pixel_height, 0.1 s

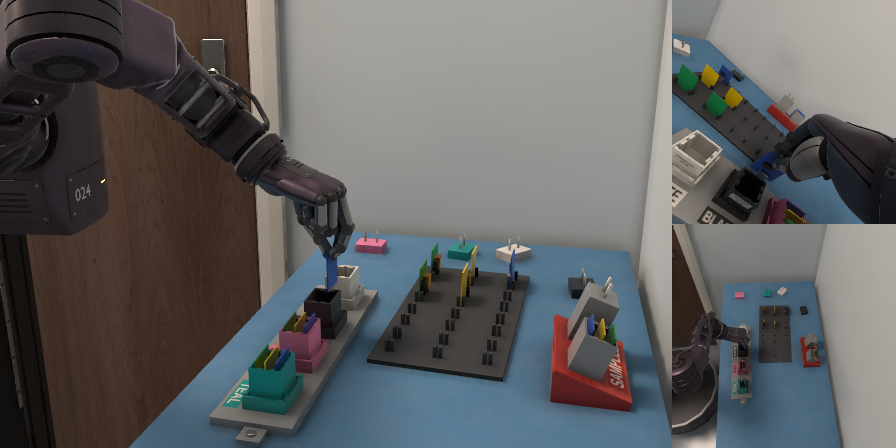R -11 288 837, 19 98 -6, 94 -20 -28, 0, tips 13 36 104, 20 43 105, 5 44 105, -9 35 47, -18 35 43. Base. Camera 400, 0 29 96, 100 2 0

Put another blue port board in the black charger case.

R329251108499500500500t507538471i493478487m498480486r500500500l500500500 B500500500
